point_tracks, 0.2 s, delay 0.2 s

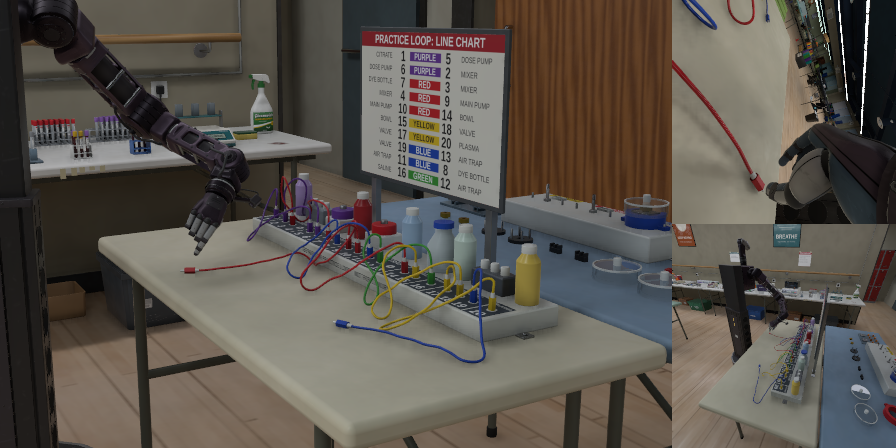R -286 51 1893, -45 89 11, 5 15 -99, 13, tips 13 21 105, 13 58 106, 5 36 62, -9 34 55, -18 33 50. Base. Camera 526, 0 -97 -22
0: (222.9, 196.3, 1.881)
1: (198.4, 246.1, 1.910)
2: (196.9, 248.9, 1.877)
3: (0.013, 0.021, 0.105)
4: (0.013, 0.058, 0.106)
5: (0.005, 0.036, 0.062)
6: (-0.009, 0.034, 0.055)
7: (-0.018, 0.033, 0.050)
base: (0.000, 0.000, 0.000)

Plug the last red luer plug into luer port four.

0: (222.2, 198.3, 1.881)
1: (197.9, 248.1, 1.911)
2: (196.4, 251.0, 1.878)
3: (0.013, 0.021, 0.104)
4: (0.013, 0.058, 0.105)
5: (0.005, 0.036, 0.063)
6: (-0.009, 0.034, 0.054)
7: (-0.018, 0.033, 0.049)
